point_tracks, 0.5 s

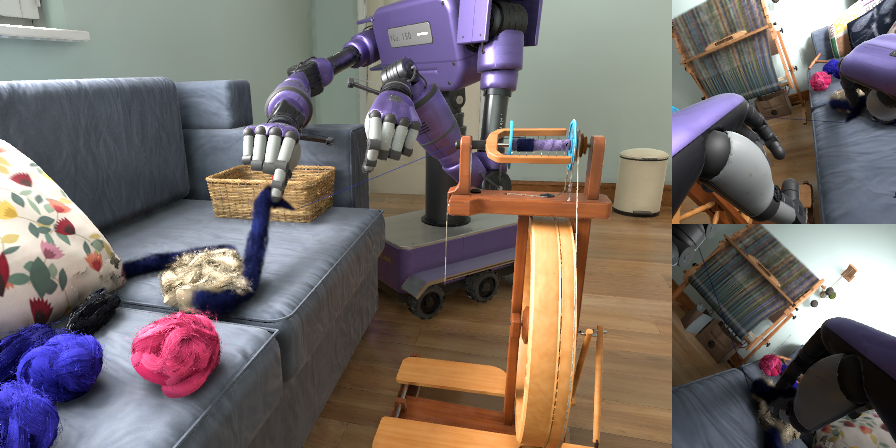R -143 -68 1164, -11 94 -32, 4 -32 -95, 0, tips 22 65 217, 29 100 219, 11 79 110, -18 76 98, -39 73 89. L 82 -136 1265, -26 96 6, 0 -6 100, 23, tips 29 -47 196, 29 -116 198, 11 -76 130, -18 -70 116, -37 -68 105. Camera 885, -4 -95 -29
0: (282.7, 149.7, 1.202)
1: (275.7, 196.0, 1.173)
2: (275.1, 192.8, 1.154)
3: (0.022, 0.065, 0.217)
4: (0.029, 0.100, 0.219)
5: (0.011, 0.079, 0.110)
6: (-0.018, 0.076, 0.098)
7: (-0.039, 0.073, 0.089)
10: (378.7, 125.7, 1.258)
11: (366.1, 171.1, 1.287)
12: (367.1, 170.3, 1.244)
13: (0.029, -0.047, 0.196)
14: (0.029, -0.116, 0.198)
15: (0.011, -0.076, 0.130)
16: (-0.018, -0.070, 0.116)
17: (-0.037, -0.068, 0.105)

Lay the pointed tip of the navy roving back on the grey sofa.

0: (282.8, 149.7, 1.202)
1: (275.9, 196.1, 1.173)
2: (275.2, 192.9, 1.154)
3: (0.028, 0.078, 0.213)
4: (0.030, 0.087, 0.214)
6: (-0.018, 0.075, 0.098)
7: (-0.038, 0.072, 0.089)
10: (361.9, 119.2, 1.180)
11: (344.6, 164.3, 1.230)
12: (344.2, 166.5, 1.191)
13: (0.029, -0.048, 0.196)
14: (0.029, -0.115, 0.198)
15: (0.011, -0.076, 0.131)
16: (-0.018, -0.070, 0.117)
17: (-0.036, -0.068, 0.104)
